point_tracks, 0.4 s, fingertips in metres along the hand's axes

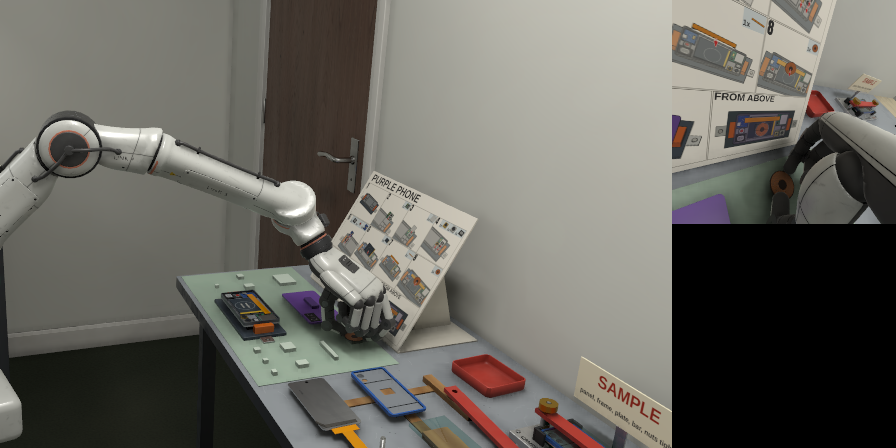R 36 229 1411, -5 95 32, 92 17 -35, 15, tips 24 40 154, 25 92 156, 9 62 95, -14 58 85, -30 58 77. Base. Camera 1395, 8 -96 -28
0: (356.9, 283.0, 1.373)
1: (345.0, 336.8, 1.417)
2: (361.5, 340.8, 1.405)
3 thumb: (0.024, 0.040, 0.154)
4 index: (0.025, 0.092, 0.156)
5 middle: (0.009, 0.062, 0.095)
6 ring: (-0.014, 0.058, 0.085)
7 little: (-0.030, 0.058, 0.077)
base: (0.000, 0.000, 0.000)

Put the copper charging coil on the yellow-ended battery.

0: (357.7, 276.4, 1.370)
1: (349.3, 331.4, 1.411)
2: (358.8, 333.7, 1.404)
3 thumb: (0.024, 0.043, 0.154)
4 index: (0.025, 0.088, 0.155)
5 middle: (0.009, 0.063, 0.092)
6 ring: (-0.014, 0.060, 0.081)
7 little: (-0.030, 0.058, 0.075)
